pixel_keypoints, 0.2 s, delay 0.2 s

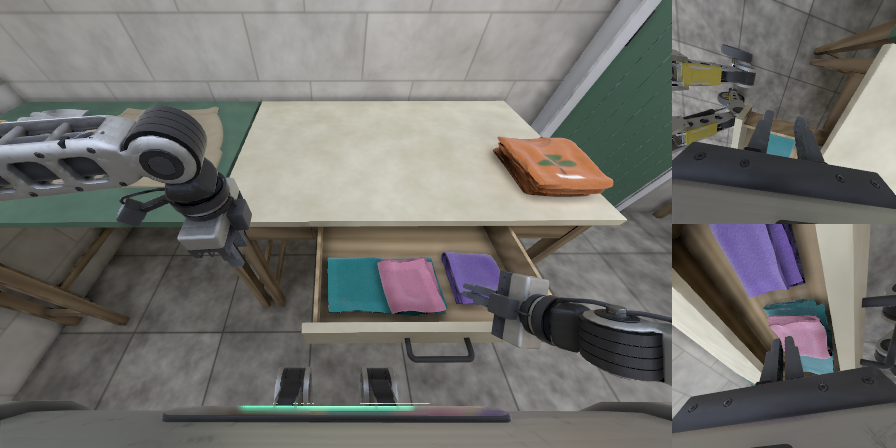R 281 140 467, -25 0 97, -18 98 -4, 5. L -173 48 397, 0 62 79, -8 -78 61, 30. Base. Head 0 52. Camera 1238, 0 -62 -79

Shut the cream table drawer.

R714698418646622433641643441 L372469499 B500500500
